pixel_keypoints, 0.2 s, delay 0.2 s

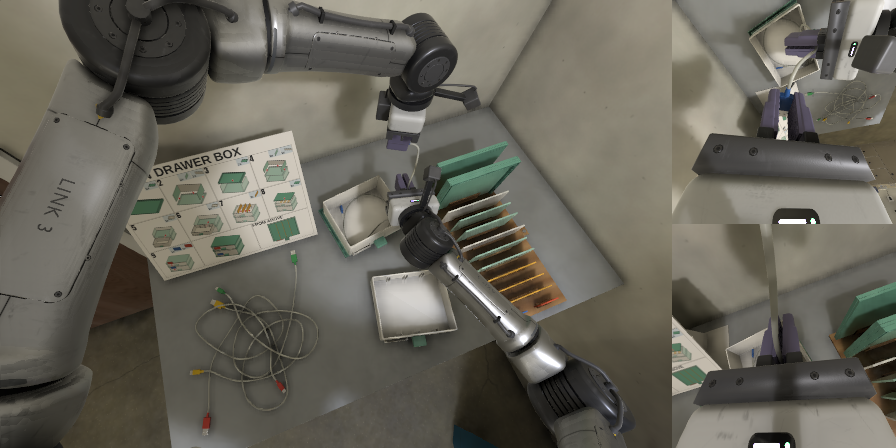R 147 -90 685, -11 -73 67, 99 -10 5, 3. L 116 -159 574, 0 41 91, -16 90 -40, 14. Base. Head 17 66. Camera 802, 0 -41 -91

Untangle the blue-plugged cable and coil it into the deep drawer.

R580497562561442555568442554 L576312573562389565562376554 B500500500
